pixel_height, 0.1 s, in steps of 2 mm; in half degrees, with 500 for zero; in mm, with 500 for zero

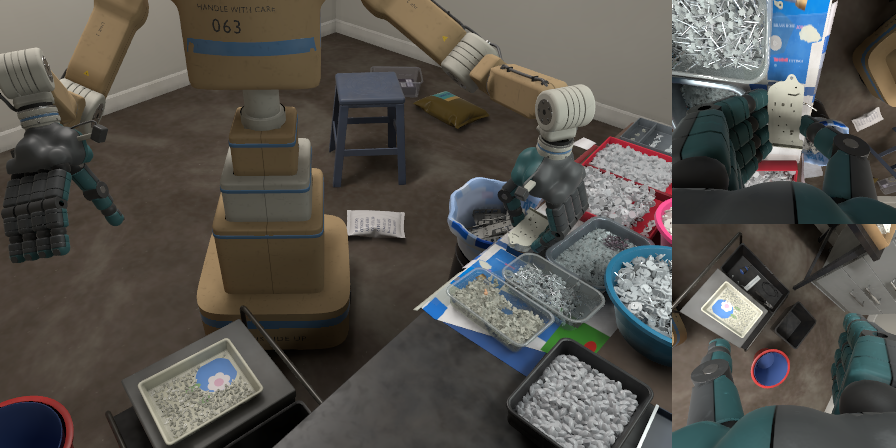R -449 584 707, 22 88 -43, -25 -37 -89, 156, tips 0 -96 181, 43 93 184, 14 93 184, -14 93 184, -43 93 184. L 402 676 832, 6 100 6, -74 0 67, 37, tips 0 32 179, 43 -31 183, 14 -31 183, -14 -31 183, -43 -31 183. Camera 1457, 0 63 78, 100 0 0

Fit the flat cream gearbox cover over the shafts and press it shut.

R077227437t500500500i500500500m500500500r500500500l500500500 L533222391500500500485t500494498i500503499m500503499r500503499l500502500
